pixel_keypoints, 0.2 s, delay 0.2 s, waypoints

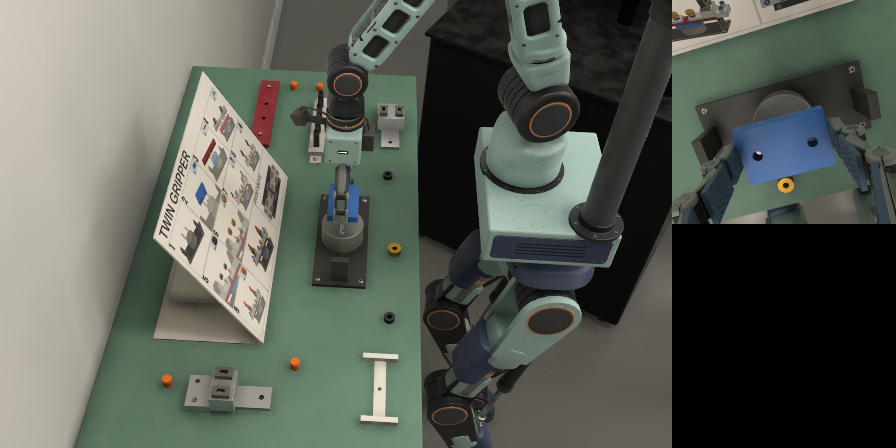R 11 -50 1455, -2 68 73, 7 -73 68, 83. Base. Camera 1144, 1 -69 -73

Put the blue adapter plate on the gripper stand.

R507404515503502516507448511 B500500500
